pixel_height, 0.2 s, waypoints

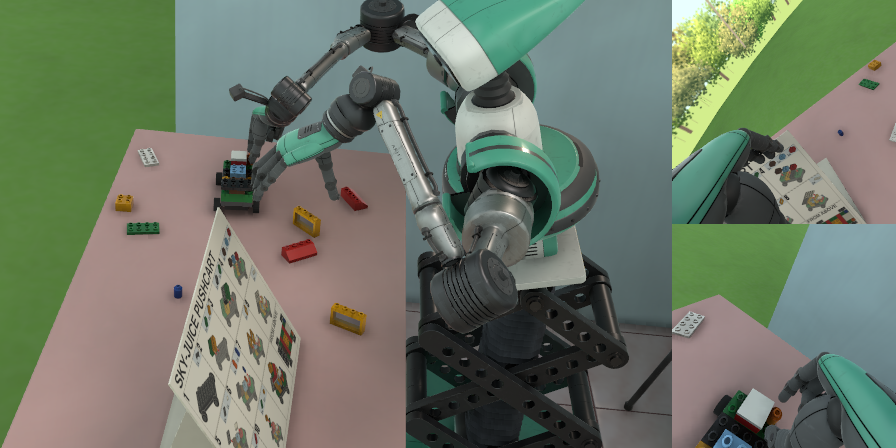R -81 1171 1951, -23 97 -4, -14 1 99, 16, tips 15 25 125, 15 69 126, 7 44 65, -10 41 59, -22 40 53. L 14 929 1441, 0 100 0, 100 0 -6, 96, tips 15 12 123, 21 -106 124, 4 -106 125, -12 -107 122, -28 -104 102. Base. Camera 1251, 5 57 82, 100 -8 0

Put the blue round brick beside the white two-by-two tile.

R251142100500500500503t500498500i500502500m499500506r500500503l501498504 L296189322 B500500500
